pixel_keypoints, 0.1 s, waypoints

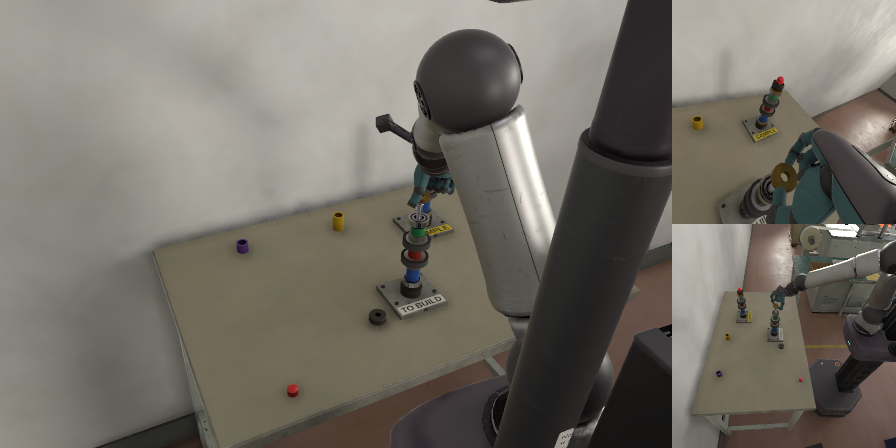R 168 -49 1117, -19 74 64, 53 -47 70, 18, tips 17 24 107, 17 68 108, 6 45 63, -10 43 56, -22 42 50. Camera 1605, 1 -82 -57

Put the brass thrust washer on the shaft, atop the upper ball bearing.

R601396507580473511585466502t499505498i501493497m500500500r500499501l501499501
